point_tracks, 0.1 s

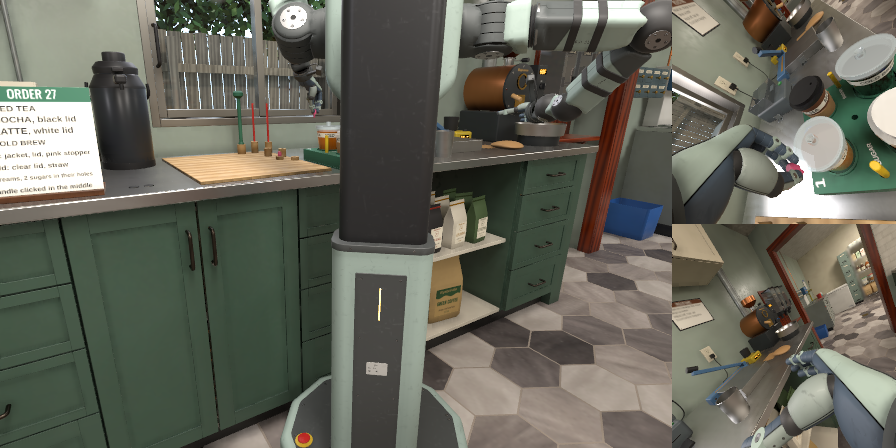R 540 -342 1215, -53 -9 85, 84 -16 51, 81, tips 13 -16 101, 18 94 102, 3 95 103, -11 95 99. L -74 -398 1377, -1 95 31, -44 28 -85, 6, tips 13 -28 105, 20 -46 105, 5 -48 105, -8 -35 48. Base. Camera 1131, 1 -95 -30
0: (548.6, 105.5, 1.114)
1: (499.9, 112.1, 1.190)
2: (520.1, 111.7, 1.241)
3: (0.013, -0.016, 0.101)
4: (0.018, 0.094, 0.102)
5: (0.003, 0.095, 0.103)
6: (-0.011, 0.095, 0.099)
10: (313.6, 72.2, 1.339)
11: (311.8, 109.0, 1.366)
12: (315.5, 108.8, 1.388)
13: (0.013, -0.028, 0.105)
14: (0.020, -0.046, 0.105)
15: (0.005, -0.048, 0.105)
16: (-0.008, -0.035, 0.048)
base: (0.000, 0.000, 0.000)

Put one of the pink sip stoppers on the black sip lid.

0: (548.6, 105.5, 1.114)
1: (500.0, 112.2, 1.190)
2: (520.1, 111.7, 1.241)
3: (0.013, -0.015, 0.101)
4: (0.018, 0.095, 0.101)
10: (327.5, 67.8, 1.353)
11: (326.2, 104.4, 1.382)
12: (328.8, 104.3, 1.399)
13: (0.013, -0.037, 0.102)
14: (0.020, -0.042, 0.105)
15: (0.005, -0.043, 0.103)
